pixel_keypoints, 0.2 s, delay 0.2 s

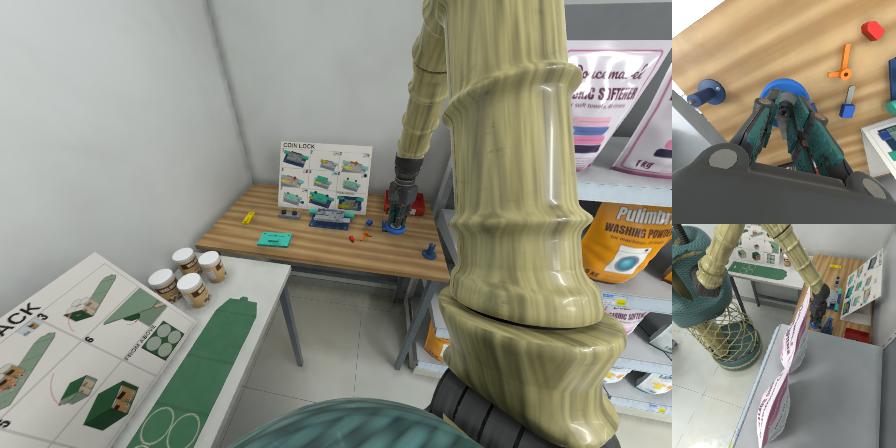R 227 -17 831, 1 79 61, -62 -48 63, 20. Base. Head -30 38. Camera 601, 0 -79 -62

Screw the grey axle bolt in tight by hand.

R565449500562493511557491489 E500500
